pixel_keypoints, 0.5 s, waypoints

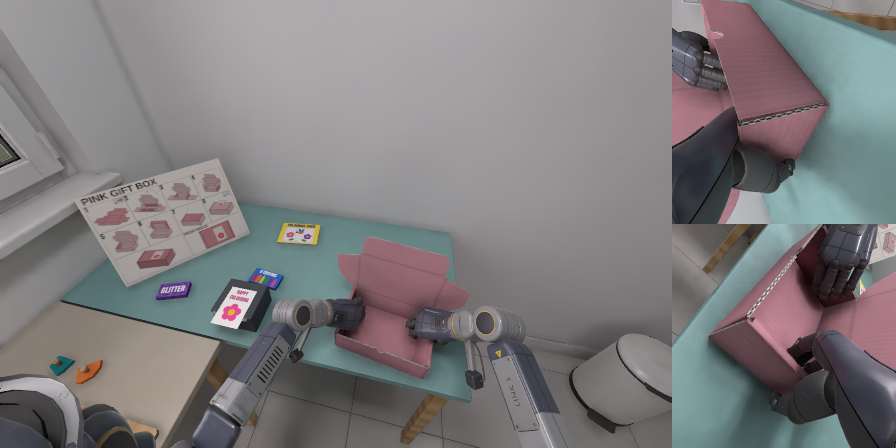R 248 304 706, 23 55 80, -92 -15 37, 34, tips 15 32 125, 20 83 126, 4 80 125, -13 75 122, -28 67 109. L 30 252 771, 9 4 99, -96 -27 10, 4, tips 16 -45 122, 20 -64 124, 4 -64 124, -12 -64 120, -27 -65 109. Base. Camera 1449, 0 -75 -66

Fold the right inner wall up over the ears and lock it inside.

R594652503601673504583665500t500506500i500500500m500500501r500499500l499499500 L506653508507630507512632508t503474486i500513496m500506498r500501499l500499500 B500500500
